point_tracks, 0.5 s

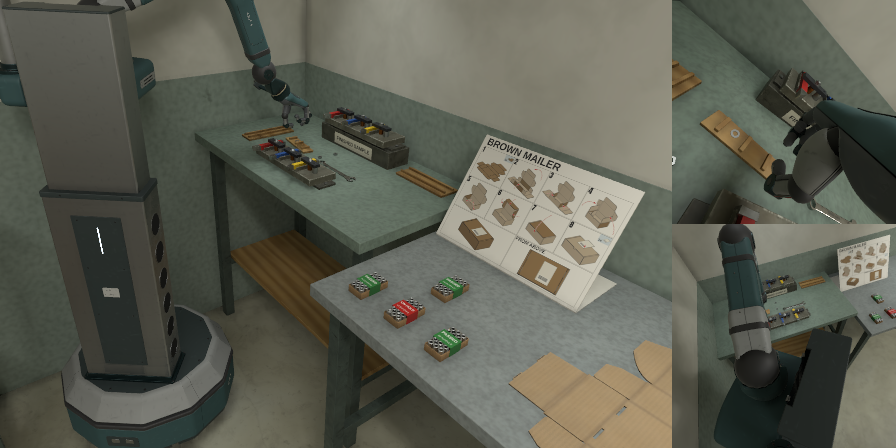R -133 -328 1781, 0 86 51, 87 -25 43, 13, tips 17 27 107, 17 66 108, 6 43 74. Base. Camera 1536, 4 -87 -50
0: (294.9, 92.3, 1.720)
1: (291.8, 127.8, 1.774)
2: (300.4, 126.2, 1.788)
3: (0.017, 0.027, 0.107)
4: (0.017, 0.066, 0.108)
5: (0.006, 0.043, 0.074)
base: (0.000, 0.000, 0.000)

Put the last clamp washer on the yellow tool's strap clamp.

0: (295.7, 100.1, 1.798)
1: (292.7, 134.0, 1.850)
2: (300.5, 132.2, 1.866)
4: (0.018, 0.066, 0.108)
